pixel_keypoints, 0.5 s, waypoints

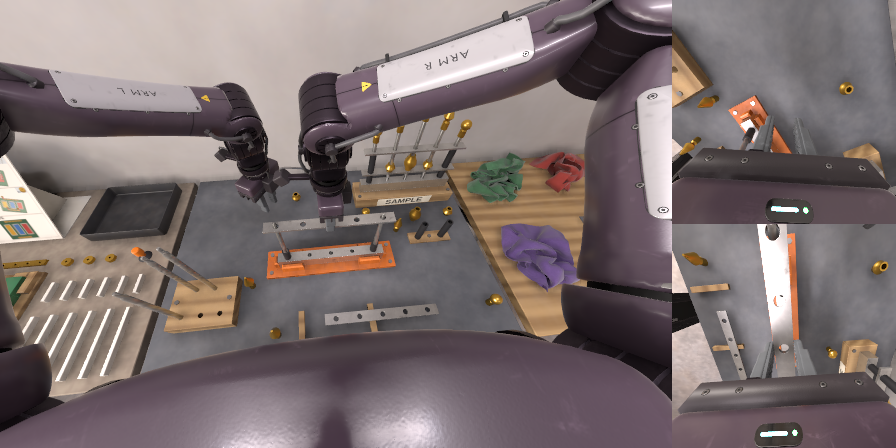R -15 -9 534, 0 55 84, -11 -83 54, 28. L -189 -59 633, 0 55 83, 45 -75 49, 27. Base. Camera 1519, 0 -55 -84

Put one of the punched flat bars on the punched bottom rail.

R493474625494521618493510588 L420420500 B500500500
